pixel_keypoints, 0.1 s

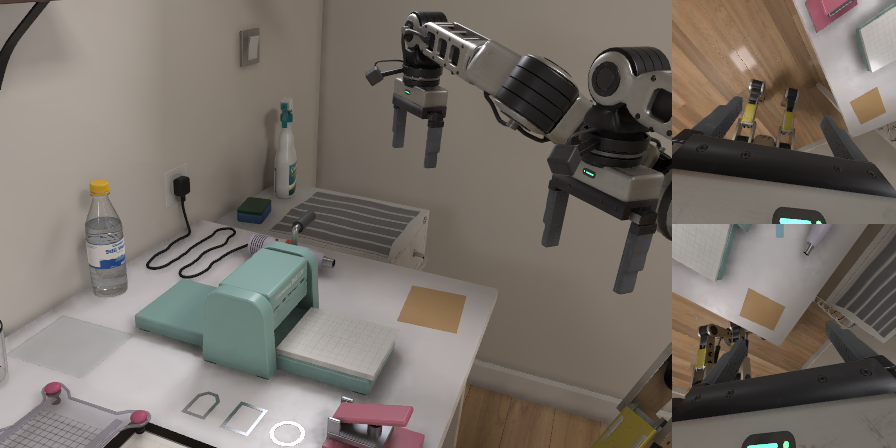R 140 -132 1134, -5 91 41, -38 -39 84, 110. L 291 39 732, -5 91 41, -38 -39 84, 110. Camera 616, 5 -91 -41

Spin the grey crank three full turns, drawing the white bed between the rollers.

R582306507 L766428511
